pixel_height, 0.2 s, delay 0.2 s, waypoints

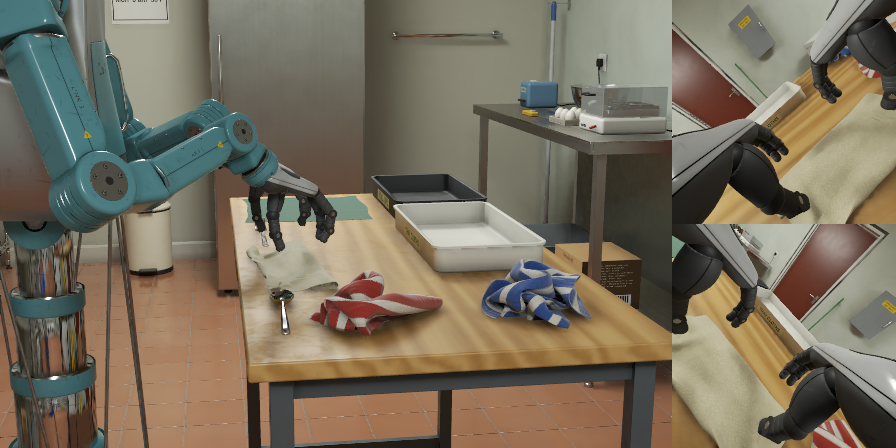R -63 362 1576, 10 99 8, 90 -13 42, 59, tips 15 10 124, 21 84 125, 4 84 125. L -103 362 1716, 13 99 -2, -98 12 -14, 59, tips 15 -10 125, 21 -84 125, 4 -84 125. Base. Camera 437, 0 21 98, 100 1 0

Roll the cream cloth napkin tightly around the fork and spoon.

R311252045500497510501t500500500i500500500m500500500 L293236045494502508501t500500500i500500500m500500500 B500500500
